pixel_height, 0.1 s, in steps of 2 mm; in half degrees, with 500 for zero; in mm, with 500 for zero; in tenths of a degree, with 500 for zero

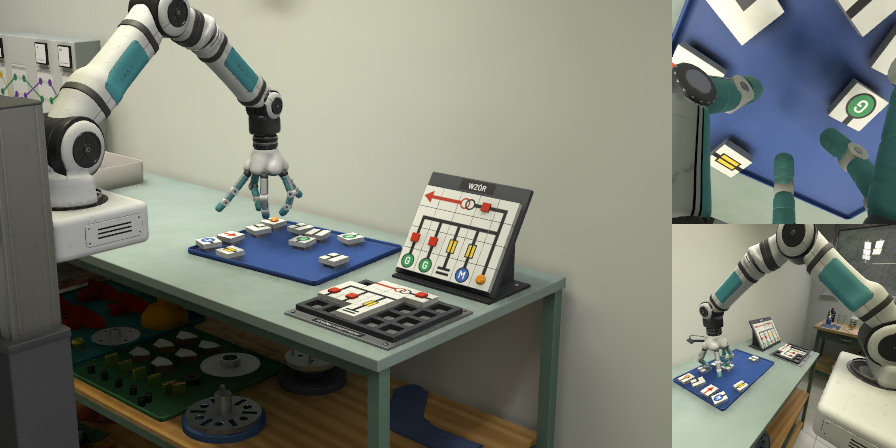R -170 619 2336, 0 100 -1, 56 -1 -83, 61, tips 0 -39 146, 111 -36 131, 23 31 147, -23 31 147, -111 -36 131. Base. Camera 1574, 0 27 96, 100 1 0

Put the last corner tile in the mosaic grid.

R261206473501502500499t500499501i502500498m500500500r500500500l497499497 B500500500
